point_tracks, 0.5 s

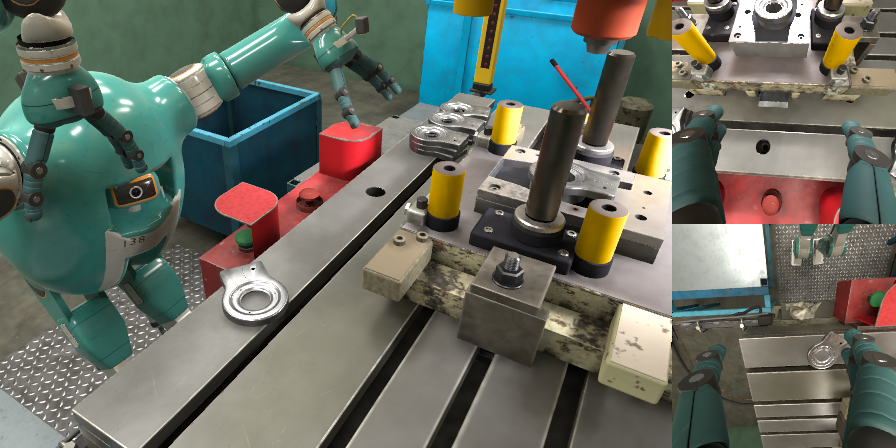R -317 -53 657, -1 83 56, 52 -47 71, 126, tips 0 -75 146, 12 74 147, -12 74 147. L 66 -215 923, 59 79 17, -51 52 -69, 126, tips 0 75 145, 12 -74 147, -12 -74 147. Camera 551, 1 -83 -56
0: (59.5, 90.2, 0.591)
1: (32.8, 207.4, 0.605)
2: (132.5, 159.9, 0.709)
3: (0.000, -0.075, 0.146)
4: (0.012, 0.074, 0.147)
5: (-0.012, 0.074, 0.147)
10: (332.2, 46.5, 0.903)
11: (352.1, 118.7, 0.873)
12: (389.4, 89.2, 0.973)
13: (0.000, 0.075, 0.145)
14: (0.012, -0.074, 0.147)
15: (-0.012, -0.074, 0.147)

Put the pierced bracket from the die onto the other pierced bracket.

0: (59.5, 90.1, 0.591)
1: (32.8, 207.3, 0.605)
2: (132.5, 159.9, 0.709)
10: (388.2, 70.3, 0.902)
11: (426.8, 130.4, 0.846)
12: (455.6, 96.9, 0.946)
